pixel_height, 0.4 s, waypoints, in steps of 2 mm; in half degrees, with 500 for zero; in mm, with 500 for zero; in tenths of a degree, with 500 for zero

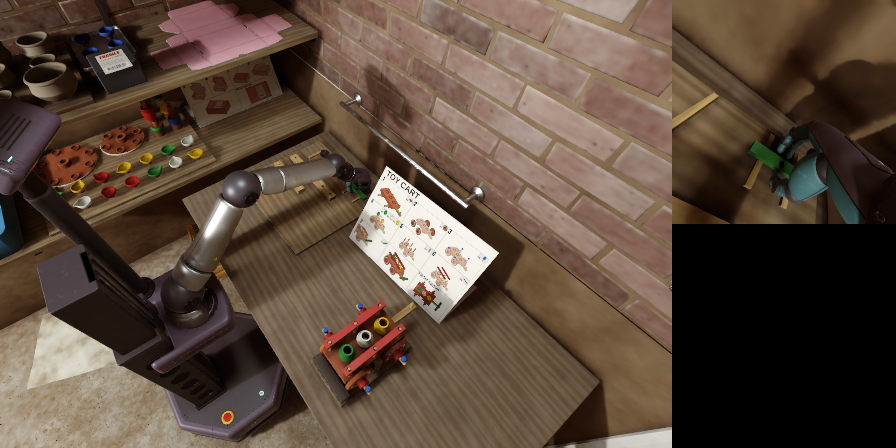R 74 1032 914, 0 100 0, 81 0 59, 34, tips 15 22 125, 24 72 125, 6 72 125, -10 41 65, -22 39 59. Base. Camera 1865, 0 81 59, 100 1 0

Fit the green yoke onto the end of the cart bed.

R356188417500500500485t500508500i500493500m500491500r500500500l500500500 B500500500
